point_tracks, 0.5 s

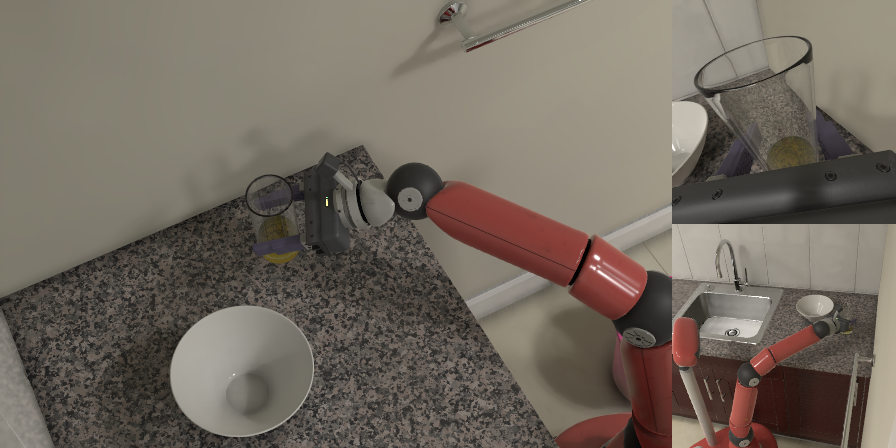R -102 2 1561, -93 20 31, -4 -88 47, 62. Camera 1417, -3 -54 -84
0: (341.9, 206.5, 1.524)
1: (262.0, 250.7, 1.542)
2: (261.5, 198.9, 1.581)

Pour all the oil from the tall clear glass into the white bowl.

0: (323.2, 248.5, 1.446)
1: (244.1, 290.5, 1.484)
2: (238.0, 237.4, 1.496)
